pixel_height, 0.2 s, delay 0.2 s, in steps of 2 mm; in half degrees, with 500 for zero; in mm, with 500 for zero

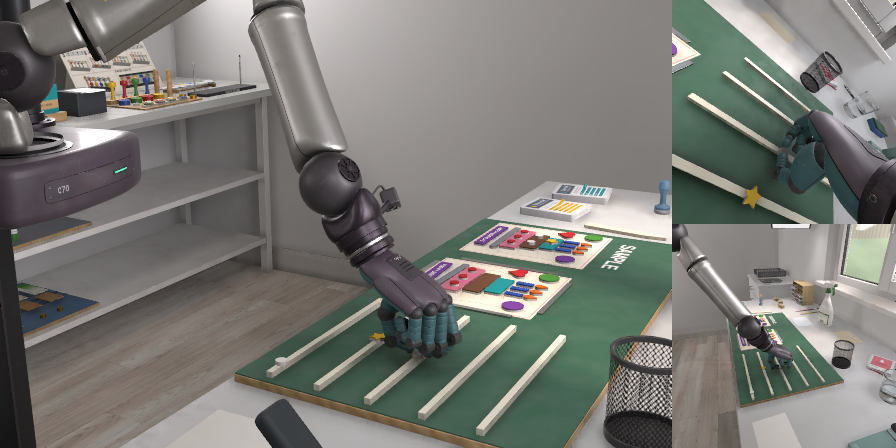R 95 448 965, 0 100 0, 85 0 -52, 3, tips 18 33 106, 18 59 108, 6 44 74, -10 40 66, -21 39 60. Camera 1216, 0 28 96, 100 1 0

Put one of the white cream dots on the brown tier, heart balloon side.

R418358384500500500498t500501499i501495499m500500499r500500498l500500499
